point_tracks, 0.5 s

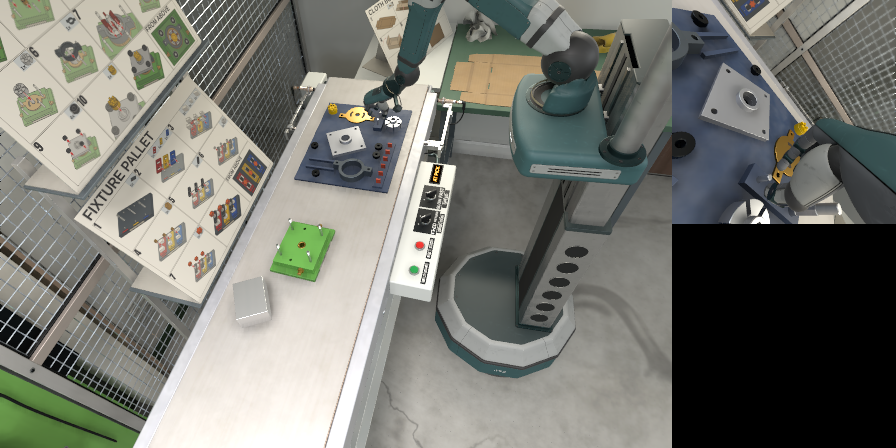R 144 -377 1537, 20 42 89, -92 -24 32, 11, tips 15 29 125, 15 66 126, 7 43 74. Base. Camera 1077, -12 -60 -79
0: (372.3, 90.6, 1.431)
1: (380.8, 115.0, 1.532)
2: (372.5, 113.5, 1.542)
3: (0.015, 0.029, 0.125)
4: (0.015, 0.066, 0.126)
5: (0.007, 0.043, 0.074)
base: (0.000, 0.000, 0.000)

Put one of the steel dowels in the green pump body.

0: (372.5, 95.6, 1.446)
1: (379.5, 119.0, 1.549)
2: (374.1, 118.1, 1.555)
3: (0.016, 0.044, 0.120)
4: (0.017, 0.050, 0.121)
5: (0.006, 0.043, 0.071)
